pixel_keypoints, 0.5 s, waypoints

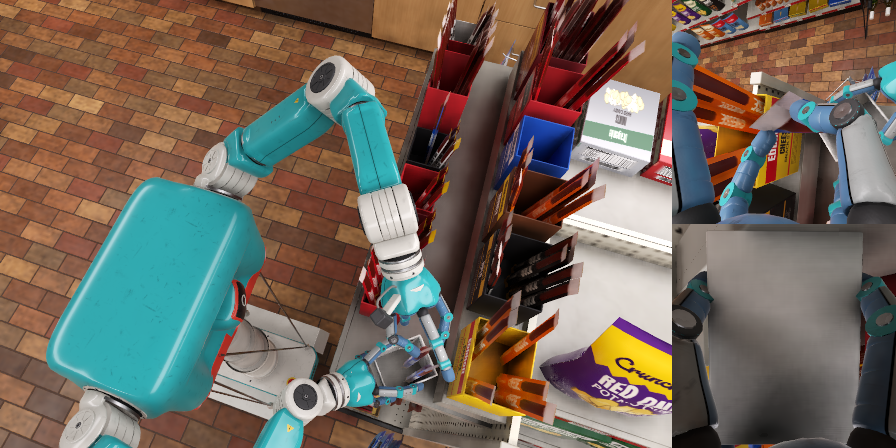R 111 280 868, 81 -8 57, 8 -97 -25, 111, tips 0 -63 125, 62 0 125, 0 61 125, -62 0 125. L 131 180 668, 29 91 30, -93 34 -13, 20, tips 0 15 122, 76 0 122, 0 -18 122, -81 0 120. Camera 974, -1 -40 -92

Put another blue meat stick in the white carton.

R506742500553754498560674503t501507502i482501502m505482502r515501502 L569596545581701544596692541t500495498i500500500m500509496r498500499
